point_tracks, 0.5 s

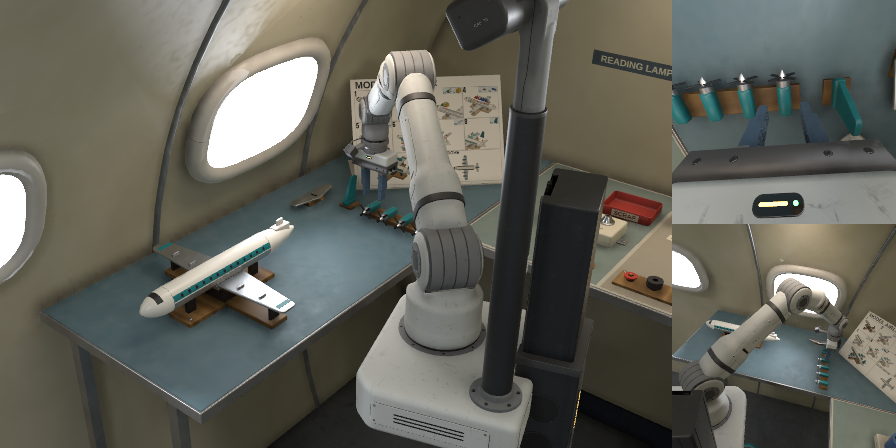R 97 -82 2211, 1 87 48, -77 -30 56, 39. Base. Camera 1080, 0 -87 -49
0: (373.7, 148.2, 2.153)
1: (382.1, 194.4, 2.195)
2: (363.9, 187.9, 2.228)
base: (0.000, 0.000, 0.000)

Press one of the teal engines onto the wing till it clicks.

0: (373.4, 153.4, 2.159)
1: (381.7, 199.2, 2.202)
2: (363.6, 192.6, 2.234)
